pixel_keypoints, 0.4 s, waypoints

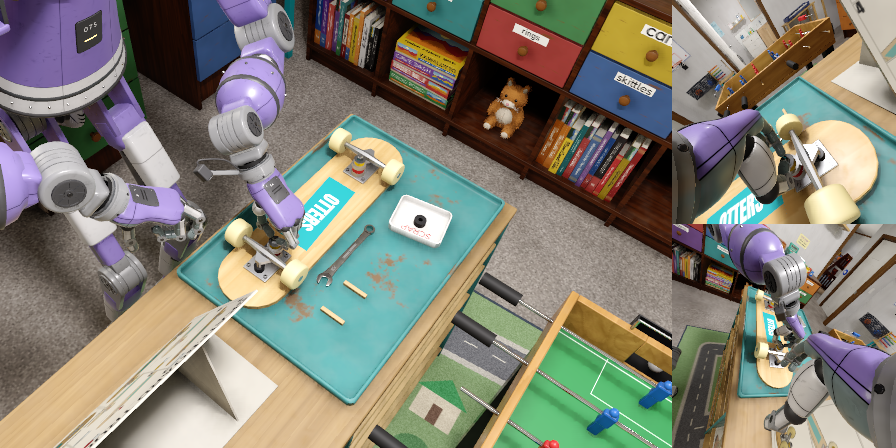R -273 20 951, -9 60 79, 91 -27 31, 74, tips 14 2 124, 24 91 126, 7 92 125, -10 40 66. L -108 30 1103, -9 60 80, -77 -54 32, 1, tips 17 -34 106, 19 -58 108, 6 -43 71, -10 -40 63. Base. Camera 967, 9 -60 -79

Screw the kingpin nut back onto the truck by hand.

R315443500295531499358505501t500500500i500500500m500500500r500500500 L441463499440519500439530498t503481489i504519488m500500495r500499495 B500500500
